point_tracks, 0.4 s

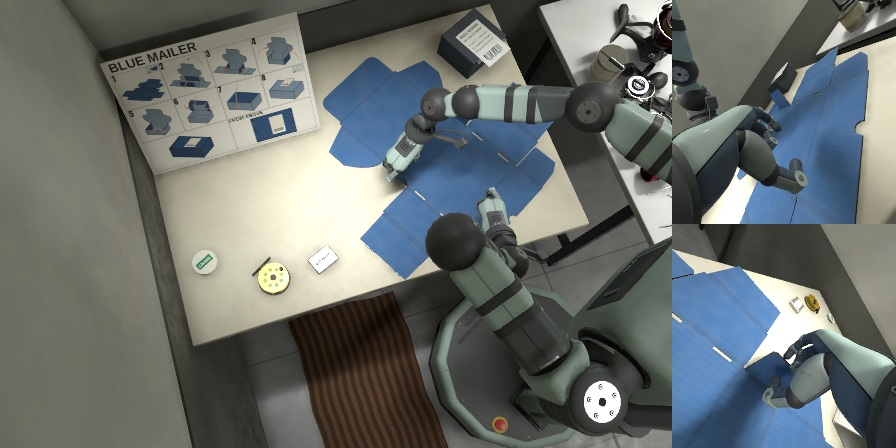R 152 -122 1317, 4 29 96, -74 65 -17, 18, tips 14 18 90, 14 61 92, 5 37 63, -8 34 56. L 341 -26 1285, -2 -4 100, 7 100 4, 31, tips 13 -10 91, 13 -69 91, 5 -37 62, -8 -33 56. Base. Camera 1291, -1 -28 -96
0: (404.8, 148.9, 1.202)
1: (406.7, 165.0, 1.320)
2: (394.7, 175.5, 1.314)
3: (0.014, 0.018, 0.090)
4: (0.014, 0.061, 0.092)
5: (0.005, 0.037, 0.063)
6: (-0.008, 0.034, 0.056)
10: (503.2, 212.3, 1.166)
11: (487.1, 222.5, 1.286)
12: (485.7, 200.2, 1.285)
13: (0.013, -0.010, 0.091)
14: (0.013, -0.069, 0.091)
15: (0.005, -0.037, 0.062)
16: (-0.008, -0.033, 0.056)
base: (0.000, 0.000, 0.000)

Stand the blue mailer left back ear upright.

0: (404.5, 151.2, 1.214)
1: (406.4, 167.0, 1.332)
2: (394.5, 177.5, 1.325)
4: (0.014, 0.060, 0.092)
6: (-0.008, 0.034, 0.055)
10: (503.2, 212.4, 1.166)
11: (487.2, 222.7, 1.287)
12: (485.7, 200.1, 1.285)
13: (0.013, -0.009, 0.091)
14: (0.012, -0.070, 0.091)
